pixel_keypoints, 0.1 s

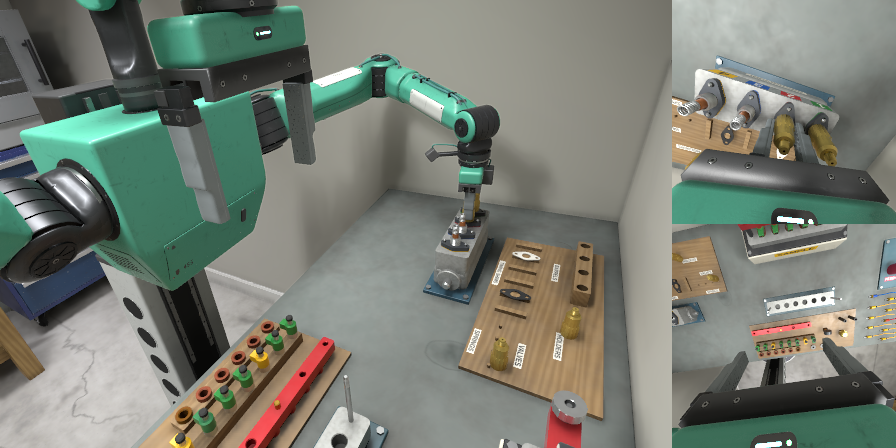R -61 -42 321, 9 86 50, -49 47 -73, 110. L 318 -31 904, 10 87 49, 38 -49 79, 28. Base. Camera 592, -9 -86 -50

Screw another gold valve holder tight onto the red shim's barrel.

R396185500470387500372476500 L635408499638472496624485503 B500500500
